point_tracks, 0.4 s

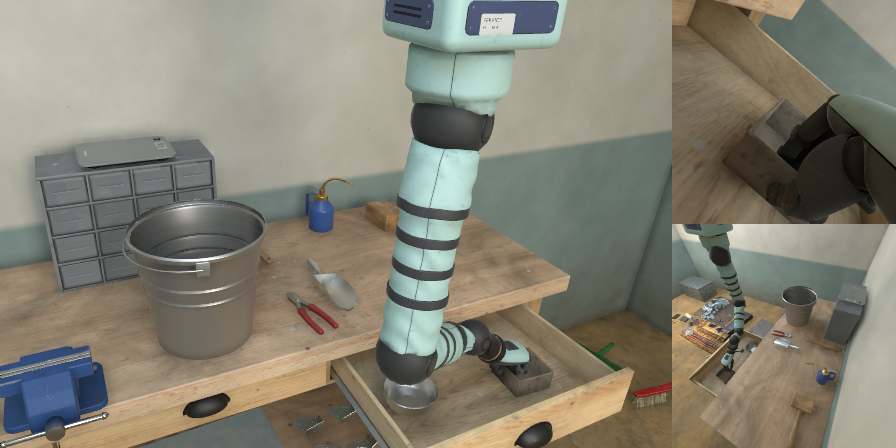R 408 360 1331, 16 83 53, 84 -40 37, 3, tips 15 38 124, 21 57 125, 5 54 126, -12 43 55, -28 40 51. Base. Camera 1646, 4 -90 -44
0: (505.0, 336.7, 1.267)
1: (501.2, 375.2, 1.326)
2: (508.3, 370.4, 1.335)
3: (0.015, 0.038, 0.124)
4: (0.021, 0.057, 0.125)
5: (0.005, 0.054, 0.126)
6: (-0.012, 0.043, 0.055)
7: (-0.028, 0.040, 0.051)
base: (0.000, 0.000, 0.000)

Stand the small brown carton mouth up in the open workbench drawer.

0: (505.0, 336.7, 1.267)
1: (497.5, 377.8, 1.322)
2: (512.0, 367.9, 1.340)
3: (0.015, 0.026, 0.124)
4: (0.023, 0.068, 0.125)
5: (0.005, 0.068, 0.125)
6: (-0.012, 0.040, 0.065)
7: (-0.027, 0.037, 0.058)
